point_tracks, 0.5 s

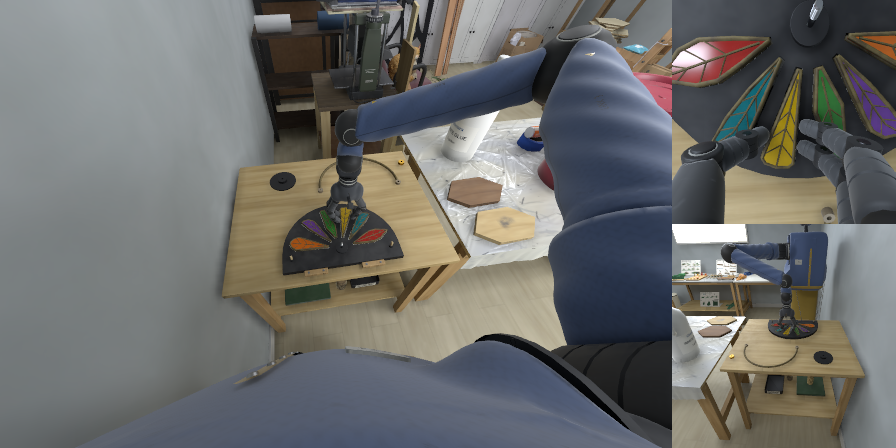R 35 -34 867, -2 58 81, -100 3 -4, 37, tips 0 -31 176, 15 29 178, -15 29 178. Base. Head -4 54. Camera 722, 0 -59 -81
0: (345.8, 192.8, 0.770)
1: (351.4, 214.1, 0.868)
2: (336.6, 214.5, 0.866)
3: (0.000, -0.031, 0.176)
4: (0.015, 0.029, 0.178)
5: (-0.015, 0.029, 0.178)
base: (0.000, 0.000, 0.000)
head: (-0.068, 0.936)

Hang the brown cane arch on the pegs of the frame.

0: (346.0, 188.8, 0.755)
1: (352.2, 211.0, 0.854)
2: (336.2, 211.4, 0.851)
3: (0.000, -0.032, 0.176)
4: (0.015, 0.030, 0.178)
5: (-0.015, 0.030, 0.178)
